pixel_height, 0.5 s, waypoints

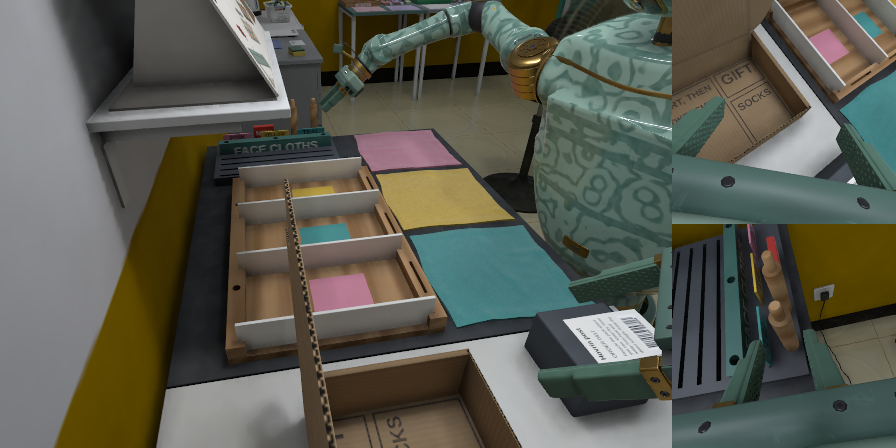R -36 407 1204, -73 67 -14, -18 1 98, 38. L 201 279 242, -58 71 41, 57 0 82, 110. Base. Camera 522, -1 57 82, 100 1 0

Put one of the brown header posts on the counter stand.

R309118075500500500500 L573330242
